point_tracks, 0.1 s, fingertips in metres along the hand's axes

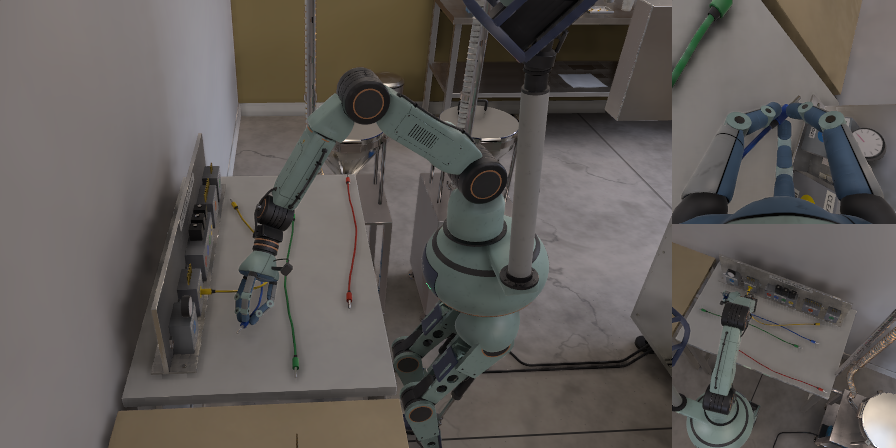R -201 210 1355, -22 94 -26, -92 -29 -27, 12, tips 0 -12 149, 10 6 147, -15 9 149. Base. Camera 1856, 2 -82 -57
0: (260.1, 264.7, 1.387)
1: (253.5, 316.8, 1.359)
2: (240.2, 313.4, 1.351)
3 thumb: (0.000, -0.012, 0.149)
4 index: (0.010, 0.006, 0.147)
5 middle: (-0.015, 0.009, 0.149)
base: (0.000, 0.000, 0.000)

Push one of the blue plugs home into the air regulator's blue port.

0: (262.3, 266.0, 1.375)
1: (247.5, 316.8, 1.351)
2: (239.2, 313.8, 1.348)
3 thumb: (0.000, -0.008, 0.148)
5 middle: (-0.012, 0.005, 0.147)
